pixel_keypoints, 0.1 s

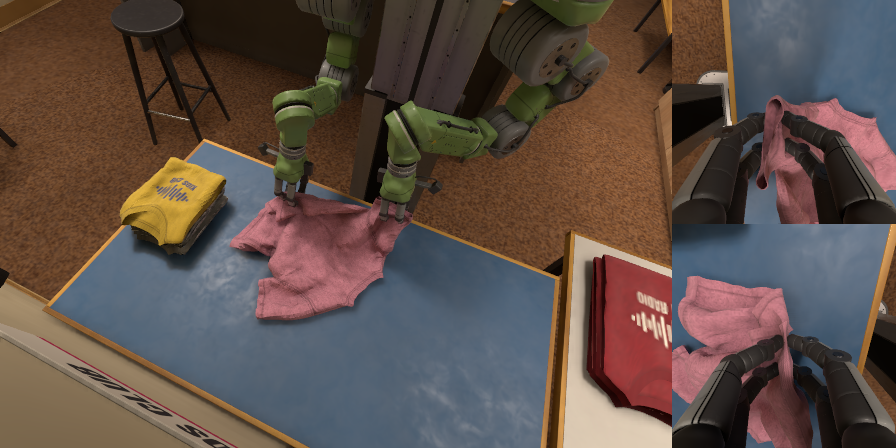R -118 -72 886, -12 63 77, 39 -68 62, 0, tips 18 -6 148, 18 10 148, -18 6 148, -18 -10 147. L 142 -19 824, 3 65 76, -40 70 -59, 0, tips 18 2 147, 18 -12 147, -18 -10 147, -18 5 148. Base. Camera 1615, 6 -53 -85

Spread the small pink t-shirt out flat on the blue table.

R456407503454461506456457500t500530481i500458472m500460471r500539474 L563433509555492504559481509t500473482i500540474m500540473r500460470 B500500500
